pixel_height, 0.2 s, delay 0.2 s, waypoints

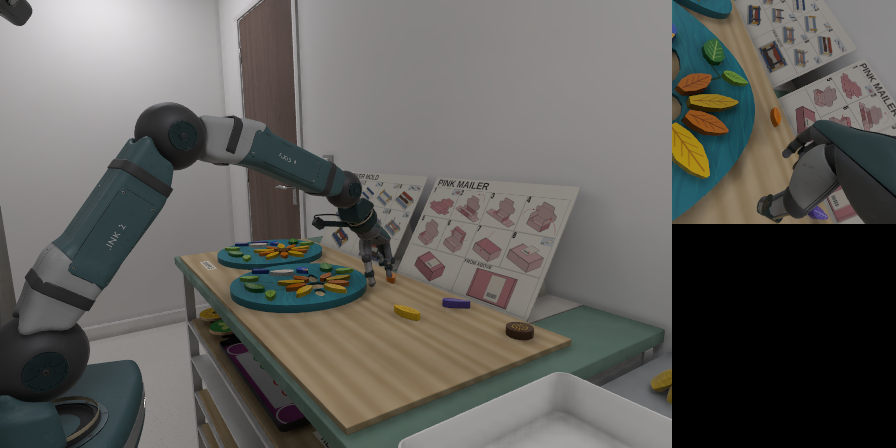R 93 294 963, 14 98 -11, 57 1 82, 41, tips 15 8 124, 15 85 125, 7 44 74. Base. Camera 362, 0 17 98, 100 3 0

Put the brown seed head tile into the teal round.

R446289068495518494501t500500500i500500500m500500500 B500500500
